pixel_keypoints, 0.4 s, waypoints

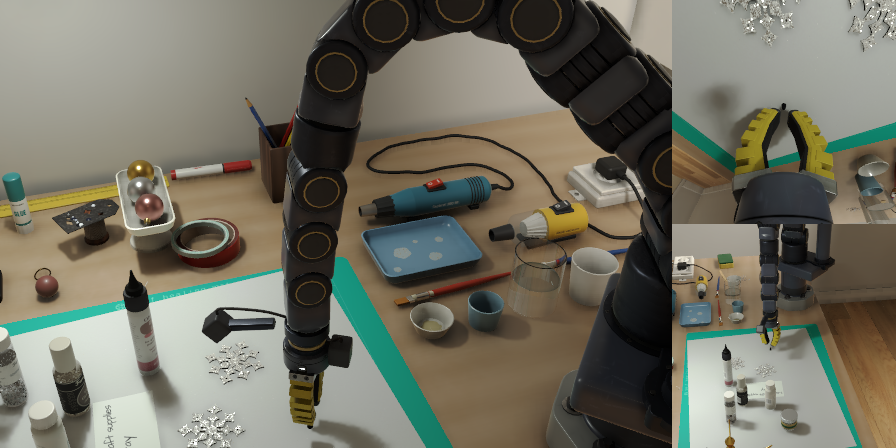R -31 192 847, -1 82 58, 20 -56 80, 10. Camera 1440, 0 -82 -58

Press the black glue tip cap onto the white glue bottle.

R472666518470798519475771515
